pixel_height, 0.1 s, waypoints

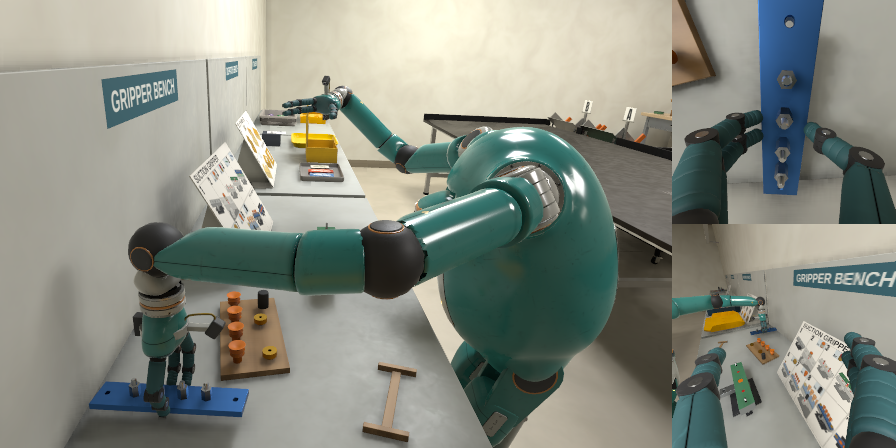R -68 156 1318, -41 13 -90, -91 -4 41, 126, tips 0 -75 146, 12 74 147, -12 74 147. L -222 486 545, 0 100 0, -3 0 -100, 44, tips 0 31 145, 12 -31 147, -12 -31 147. Base. Camera 536, 2 35 94, 100 -5 0

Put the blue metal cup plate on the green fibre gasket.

R308112379500500500500 L187363077500509500485t500481494i500516496m500516497 B499499500
